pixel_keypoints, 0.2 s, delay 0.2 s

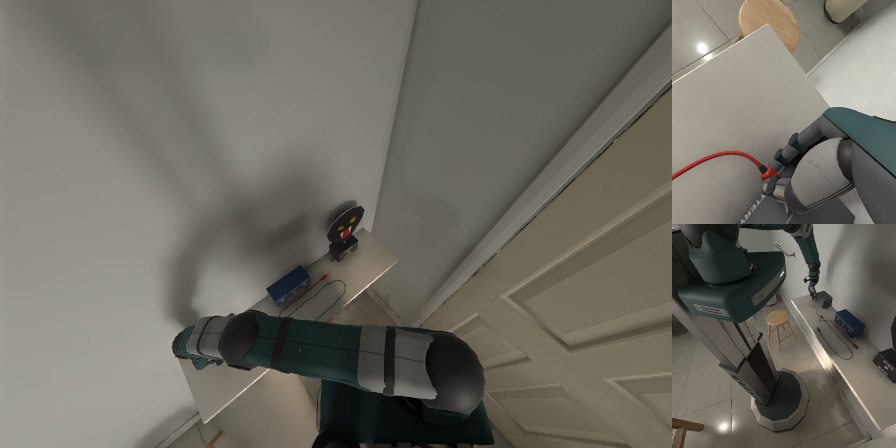R -412 456 885, 31 15 94, -66 74 10, 7, tips 17 35 124, 22 56 126, 5 57 124. Base. Camera 1029, 0 -59 -80

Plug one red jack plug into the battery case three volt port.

R356702506385681506383685505t502535483i497474487m500489495
